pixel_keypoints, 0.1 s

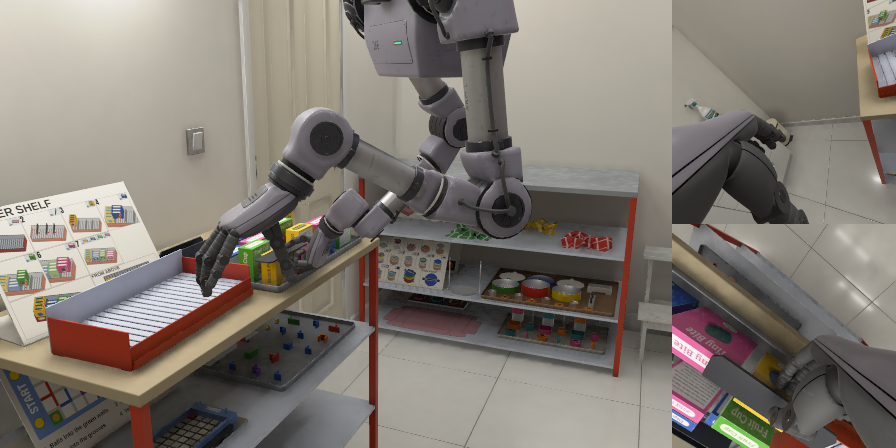R -116 73 1630, -88 8 46, 17 97 17, 22, tips 15 29 124, 22 66 125, 5 65 125, -11 40 66, -27 38 60. L -121 76 885, 1 97 25, 97 -7 24, 96, tips 15 12 123, 26 -105 124, 5 -106 125, -16 -106 122, -40 -102 103. Base. Camera 558, -1 -97 -25

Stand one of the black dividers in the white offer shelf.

R495537500453531500456551499t500503500i500497500m500496500r500500500l500500500 L409454500 B500500500
